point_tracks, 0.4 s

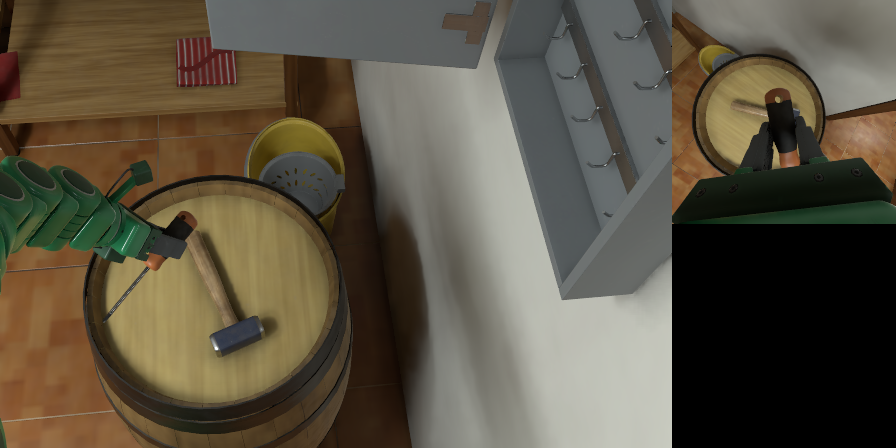R -254 28 1116, 46 22 86, 74 43 -51, 33. Camera 1307, 4 -49 -87
0: (109.4, 223.8, 1.013)
1: (155.9, 233.8, 1.129)
2: (177.9, 249.3, 1.103)

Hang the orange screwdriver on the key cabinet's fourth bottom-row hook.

0: (123.7, 213.4, 0.932)
1: (196.0, 231.3, 1.024)
2: (201.6, 239.8, 1.011)
